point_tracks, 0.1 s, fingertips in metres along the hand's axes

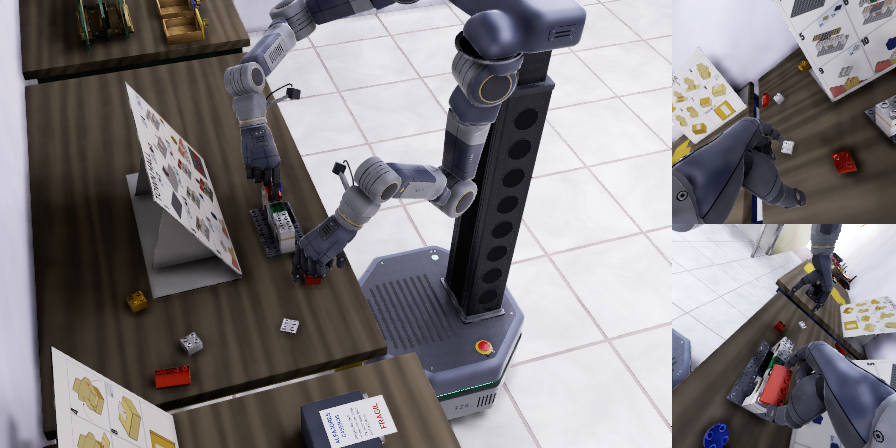R -149 -89 1750, -2 73 69, 33 65 -68, 38, tips 15 12 124, 15 85 125, 6 45 63, -10 42 56, -22 41 51. L -35 92 1558, -1 72 69, 89 -30 33, 56, tips 15 1 125, 15 -95 126, 7 -44 74, -10 -40 66, -21 -39 59. Base. Camera 1243, 1 -72 -69
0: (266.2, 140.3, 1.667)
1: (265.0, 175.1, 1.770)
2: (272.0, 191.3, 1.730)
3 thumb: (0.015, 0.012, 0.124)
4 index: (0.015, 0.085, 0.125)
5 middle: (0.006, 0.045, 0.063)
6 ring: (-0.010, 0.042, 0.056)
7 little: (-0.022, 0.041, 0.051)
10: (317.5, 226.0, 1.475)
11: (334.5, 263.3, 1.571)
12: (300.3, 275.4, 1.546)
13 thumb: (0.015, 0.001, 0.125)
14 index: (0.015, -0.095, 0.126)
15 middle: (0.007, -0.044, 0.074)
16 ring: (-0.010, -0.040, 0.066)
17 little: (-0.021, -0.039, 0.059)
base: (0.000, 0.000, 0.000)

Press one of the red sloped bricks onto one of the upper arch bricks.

0: (266.1, 141.0, 1.670)
1: (266.0, 177.7, 1.768)
2: (271.0, 189.7, 1.738)
3 thumb: (0.016, 0.027, 0.123)
4 index: (0.016, 0.069, 0.125)
5 middle: (0.007, 0.045, 0.063)
7 little: (-0.021, 0.041, 0.052)
10: (317.5, 225.9, 1.475)
11: (334.5, 263.3, 1.571)
12: (300.3, 275.3, 1.546)
15 middle: (0.007, -0.043, 0.073)
16 ring: (-0.010, -0.040, 0.065)
